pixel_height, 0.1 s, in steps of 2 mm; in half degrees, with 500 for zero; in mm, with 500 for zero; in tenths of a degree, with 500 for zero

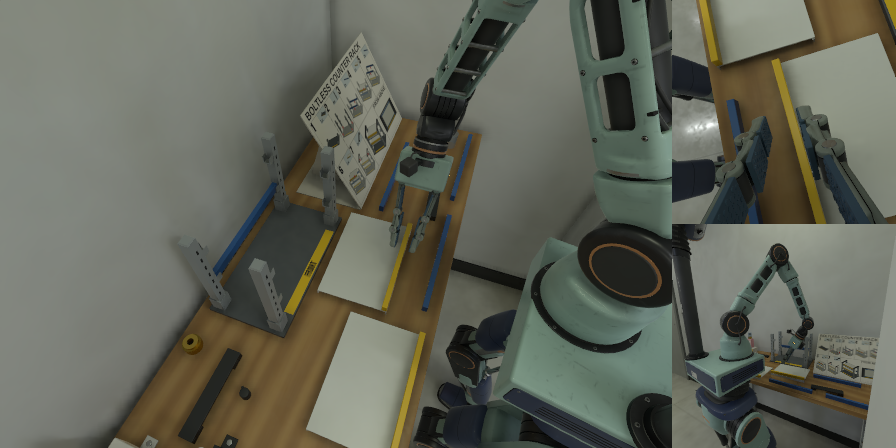R 127 631 456, -19 87 -46, -93 0 37, 28. Base. Camera 1564, -2 79 62, 100 3 0

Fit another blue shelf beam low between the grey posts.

R425241463500500499500 B500500500
